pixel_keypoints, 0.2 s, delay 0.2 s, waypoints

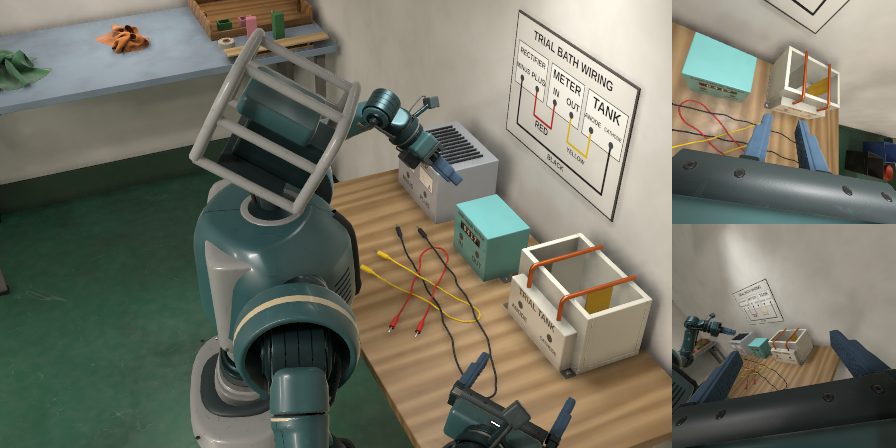R 243 209 1086, 53 -45 72, 84 42 -35, 110. L 235 -96 1707, 71 62 34, 26 22 -94, 30. Base. Camera 1250, -2 -81 -59

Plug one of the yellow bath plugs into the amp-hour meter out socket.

R649828500 L577387513620441526604438522 B500500500
